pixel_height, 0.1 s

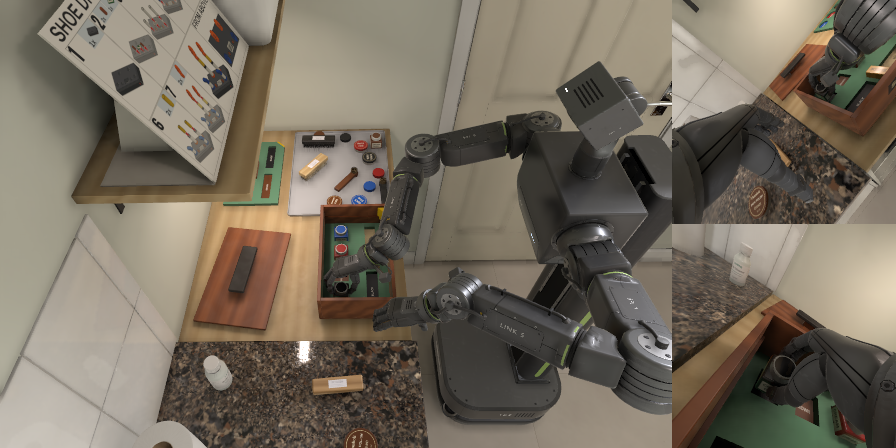R -19 1031 608, -16 97 -19, -99 -15 8, 35, tips 12 15 104, 20 63 106, 5 63 105, -9 36 47, -18 35 43. L 113 898 446, 0 100 0, 97 0 -26, 81, tips 13 10 103, 18 -89 104, 3 -90 105, -11 -90 102, -24 -88 86. Base. Camera 1088, -2 78 63, 100 3 0

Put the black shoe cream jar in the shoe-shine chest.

R340290054501498500485t502519496i499488498m500492498r500499500l501499501 L400321191500500500500 B500500500
